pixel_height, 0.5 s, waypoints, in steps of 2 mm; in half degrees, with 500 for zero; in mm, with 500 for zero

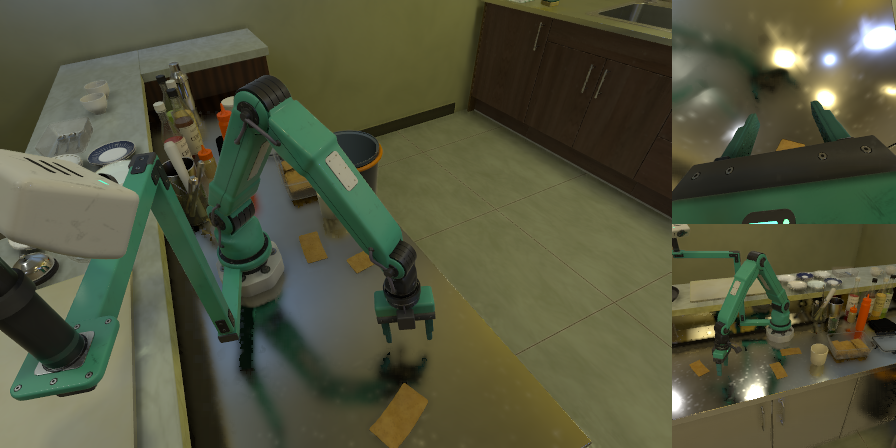R 96 702 418, 13 99 -8, 99 -13 -4, 72. Camera 1571, -6 67 74, 100 8 0

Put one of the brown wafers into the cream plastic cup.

R412391423513577511500
